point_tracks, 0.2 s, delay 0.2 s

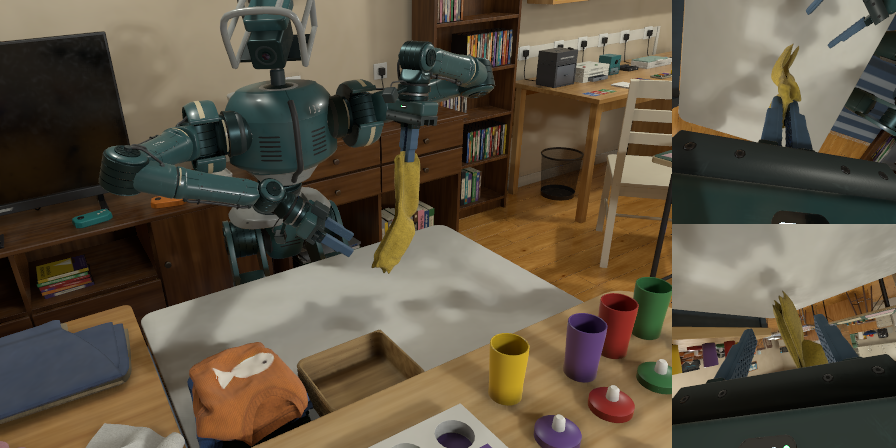R 26 43 1278, 84 51 21, 3 -42 91, 70. L 155 -148 1224, -6 95 30, -57 -28 77, 6. Base. Camera 1496, -6 -90 -42
0: (301.5, 214.9, 1.253)
1: (346.1, 250.9, 1.237)
2: (346.4, 233.0, 1.319)
10: (411.9, 99.0, 1.188)
11: (402.2, 153.9, 1.234)
12: (410.2, 156.1, 1.214)
base: (0.000, 0.000, 0.000)

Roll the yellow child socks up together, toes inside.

0: (305.3, 216.2, 1.253)
1: (349.9, 252.2, 1.237)
2: (350.1, 234.2, 1.318)
10: (411.8, 99.0, 1.188)
11: (402.1, 153.9, 1.234)
12: (410.2, 156.2, 1.214)
